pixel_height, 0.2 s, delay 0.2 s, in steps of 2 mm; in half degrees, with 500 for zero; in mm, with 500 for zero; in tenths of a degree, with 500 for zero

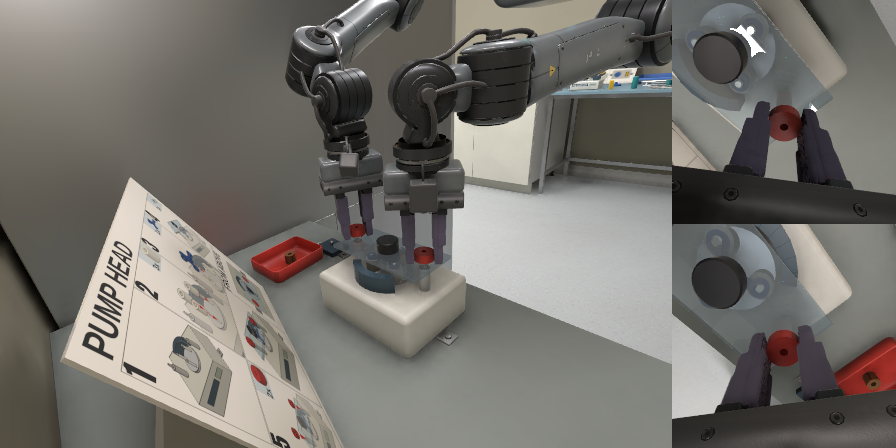R 4 249 531, 0 100 0, -98 0 -18, 26. L 92 248 426, 0 100 0, 98 0 -20, 26. Base. Camera 1199, -5 41 91, 99 12 0

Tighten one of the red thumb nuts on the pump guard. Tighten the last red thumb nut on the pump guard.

R356227475500598500492 L423251476499599500492
